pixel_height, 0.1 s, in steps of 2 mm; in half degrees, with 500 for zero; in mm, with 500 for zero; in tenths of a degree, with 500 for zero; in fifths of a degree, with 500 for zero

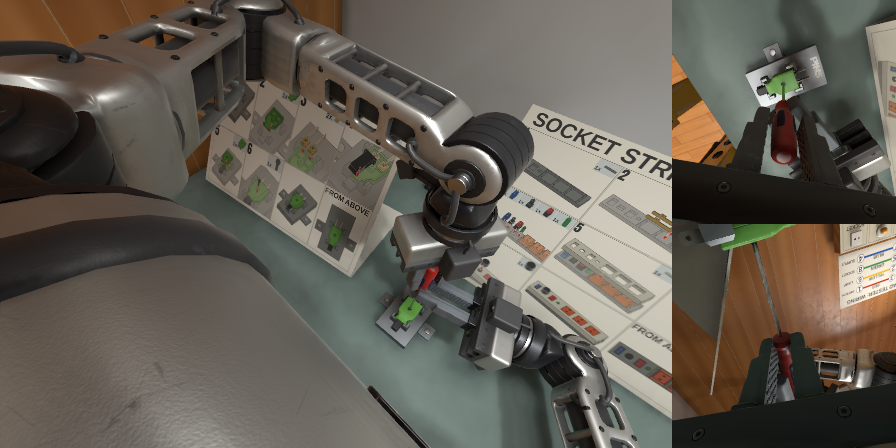R 130 418 199, -88 -16 44, -45 1 -89, 14. L 123 386 203, 0 100 -1, 98 0 21, 27. Base. Head 46 53. Camera 1330, 0 80 61, 100 0 0

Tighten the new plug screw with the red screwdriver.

R426289456500500500486 L425277472500487500473 B500500500
